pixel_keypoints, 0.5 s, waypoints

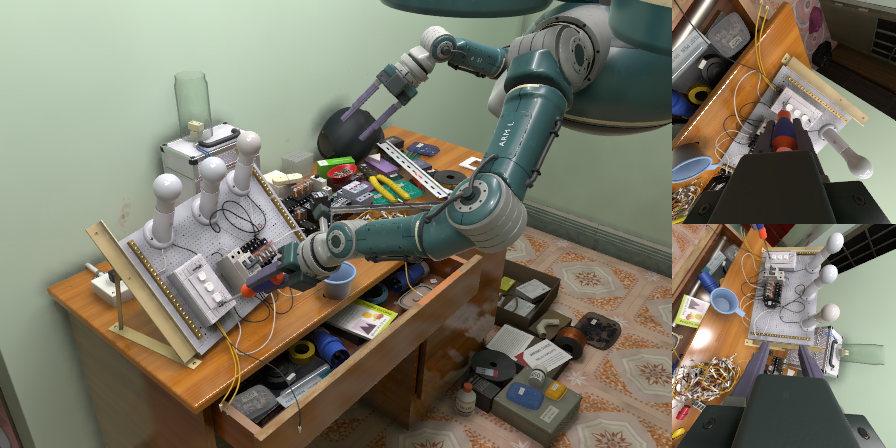R 40 -201 1273, -71 67 23, -69 -72 -2, 42. L -129 105 1072, -66 35 66, -75 -34 -57, 25. Camera 909, 0 -86 -51

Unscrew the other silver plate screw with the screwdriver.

R561290500529369500508336500 L465554497422580513426596484
